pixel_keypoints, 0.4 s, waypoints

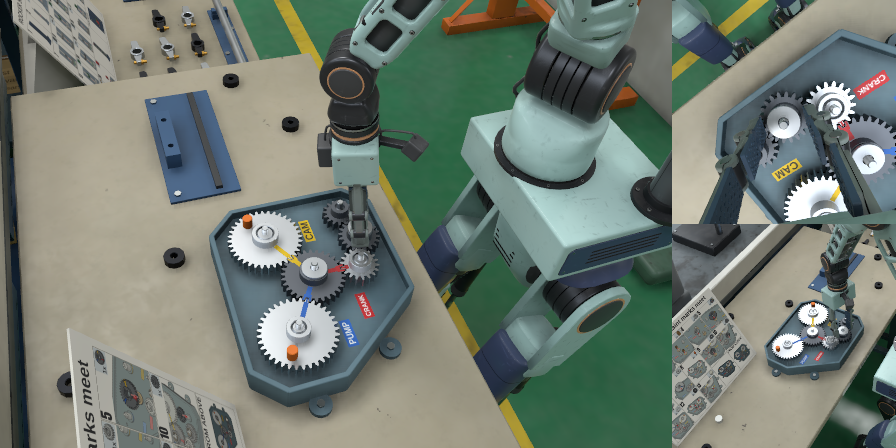R 36 -5 992, 6 65 76, -2 76 -65, 47. Base. Camera 828, 7 -65 -75

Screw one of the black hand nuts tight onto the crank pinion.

R521400488523462489524512489 B500500500
